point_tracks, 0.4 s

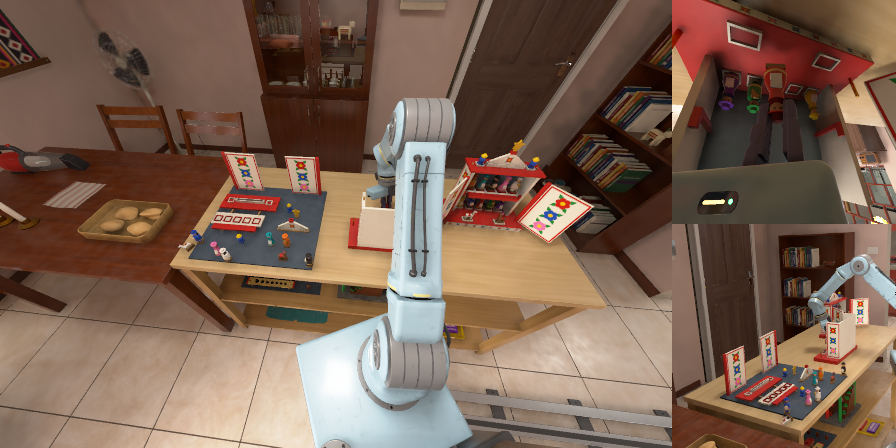R 192 -68 829, 12 83 54, 90 -32 29, 13. Base. Head -19 49. Camera 710, 0 -66 -76
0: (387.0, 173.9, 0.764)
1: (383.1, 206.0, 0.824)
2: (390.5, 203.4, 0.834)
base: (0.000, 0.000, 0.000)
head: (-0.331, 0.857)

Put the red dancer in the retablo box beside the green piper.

0: (393.6, 190.6, 0.743)
1: (389.3, 222.4, 0.802)
2: (394.5, 221.4, 0.805)
